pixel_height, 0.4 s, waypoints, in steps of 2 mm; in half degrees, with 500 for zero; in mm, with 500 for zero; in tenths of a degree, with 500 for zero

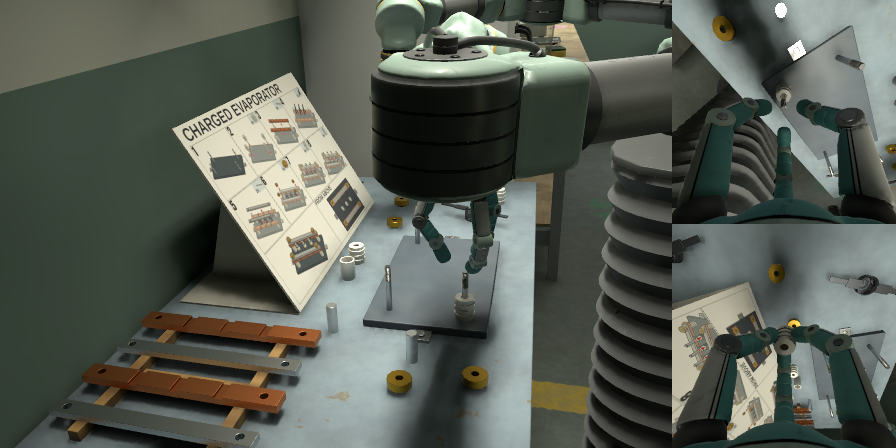R 83 312 1035, -7 100 2, 47 5 -88, 18, tips 0 -16 146, 15 9 146, -15 9 146. L 134 335 663, 1 100 0, -94 1 33, 34, tips 0 25 147, 21 -12 146, -22 -12 146. Base. Camera 1289, -3 39 92, 100 8 0

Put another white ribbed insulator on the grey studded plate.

R415186480498445499485t500510495i486492492m512492494 L464252477500500500499t500500500i500500500m500500500
